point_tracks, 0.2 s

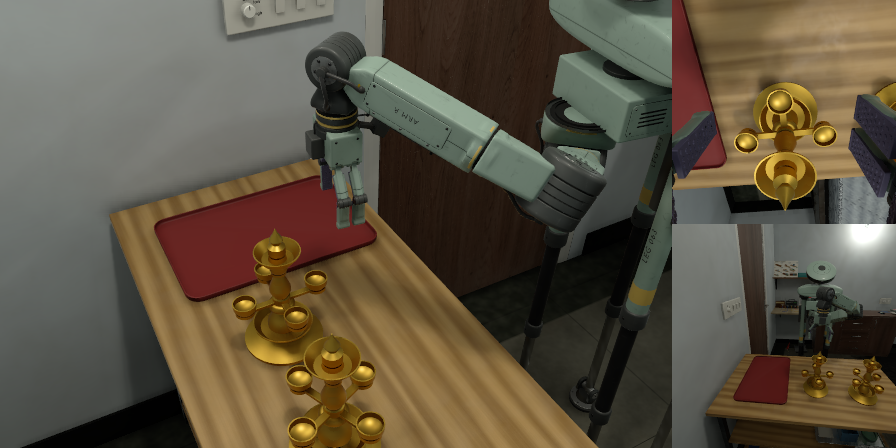R 4 -36 1110, 1 79 61, 35 57 -75, 100. Base. Camera 915, -2 -80 -60
0: (336.2, 137.4, 1.036)
1: (324.8, 181.9, 1.154)
2: (350.6, 221.4, 1.065)
base: (0.000, 0.000, 0.000)

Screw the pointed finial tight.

done
